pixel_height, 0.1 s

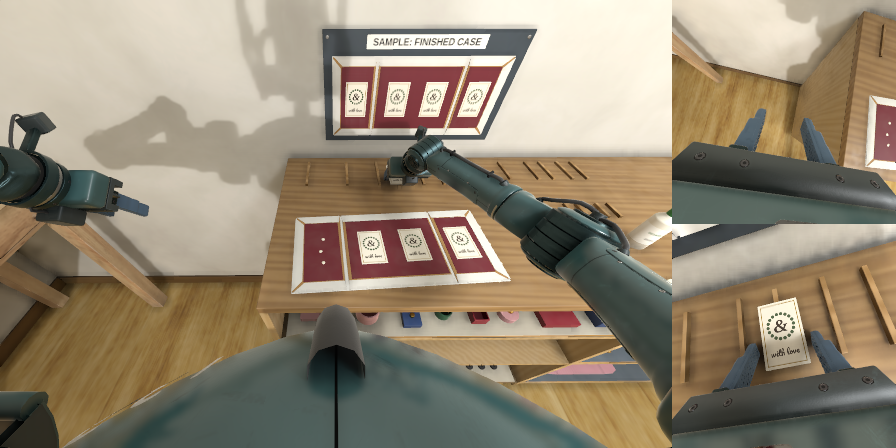R 194 467 614, -1 78 63, 100 1 1, 73. L -375 311 315, -1 86 51, 100 1 1, 50. Base. Head 0 48. Camera 486, 0 74 67, 100 0 0

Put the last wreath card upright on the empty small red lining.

R399176019500500500497 L123209175 B500500500 E500500
